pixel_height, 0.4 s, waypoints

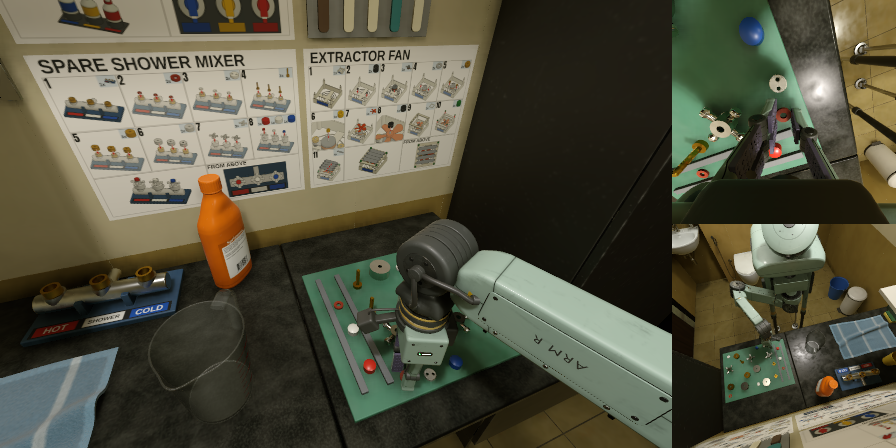R 114 463 252, 0 100 0, -6 0 -100, 18. Base. Head -13 34. Camera 489, 0 57 83, 100 0 0

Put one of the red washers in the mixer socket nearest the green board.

R398357053500500500497 B500500500 E501500
